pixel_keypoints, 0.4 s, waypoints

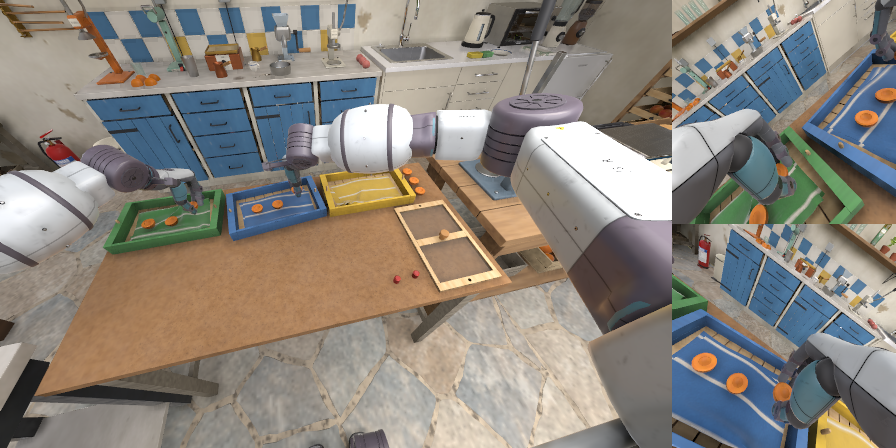R -140 -129 790, -1 64 77, -33 -73 60, 30, tips 21 32 154, 30 84 155, 5 83 154. L -465 -67 741, 0 65 76, 0 76 -65, 22, tips 22 -33 154, 30 -69 154, 5 -82 154. Base. Head -12 50. Camera 601, 0 -64 -77

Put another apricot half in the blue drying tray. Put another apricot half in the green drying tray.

R454412526459458530457449518t500505499i500497499m500499500 L342435531359481534362473521t500497500i500501500m500502499 B500500500
